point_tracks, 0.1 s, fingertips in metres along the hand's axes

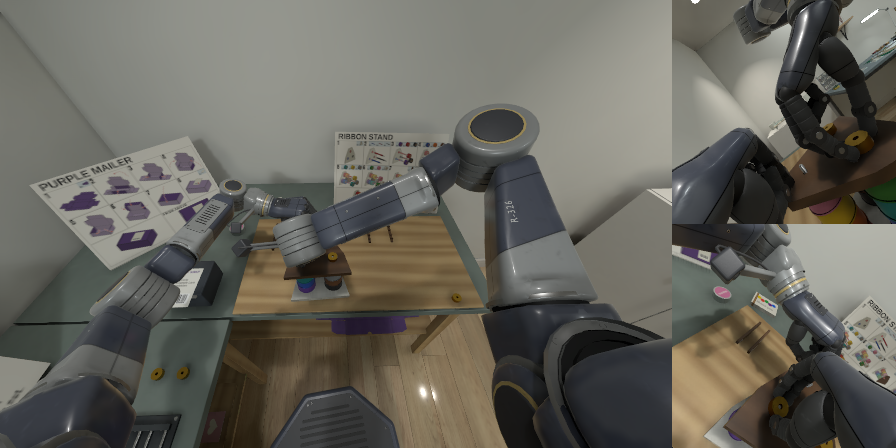R -88 86 573, -1 68 73, -14 -72 68, 17, tips 14 31 124, 24 63 125, 6 62 125, -10 43 55, -22 42 51. L -63 21 645, 58 60 55, -81 33 49, 0, tips 21 -44 80, 17 -48 125, 6 -44 75, -10 -40 66, -23 -38 59. Base. Camera 642, 0 -68 -73
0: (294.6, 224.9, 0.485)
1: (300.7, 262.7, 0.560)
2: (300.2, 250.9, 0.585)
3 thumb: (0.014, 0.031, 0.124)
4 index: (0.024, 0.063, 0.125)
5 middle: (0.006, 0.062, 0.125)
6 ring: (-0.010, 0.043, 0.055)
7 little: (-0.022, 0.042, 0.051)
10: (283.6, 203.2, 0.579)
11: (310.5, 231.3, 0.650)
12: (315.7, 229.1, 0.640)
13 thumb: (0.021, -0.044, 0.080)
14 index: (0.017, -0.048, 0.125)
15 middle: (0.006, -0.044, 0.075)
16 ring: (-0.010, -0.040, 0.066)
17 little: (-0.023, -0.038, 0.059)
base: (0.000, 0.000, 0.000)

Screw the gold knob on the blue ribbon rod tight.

0: (293.9, 224.4, 0.486)
1: (298.4, 259.2, 0.568)
2: (302.1, 252.7, 0.581)
3 thumb: (0.017, 0.042, 0.121)
4 index: (0.023, 0.057, 0.123)
5 middle: (0.006, 0.058, 0.123)
6 ring: (-0.010, 0.043, 0.056)
10: (285.2, 206.4, 0.588)
11: (310.9, 234.2, 0.659)
12: (316.2, 232.1, 0.649)
14 index: (0.019, -0.038, 0.120)
16 ring: (-0.010, -0.041, 0.066)
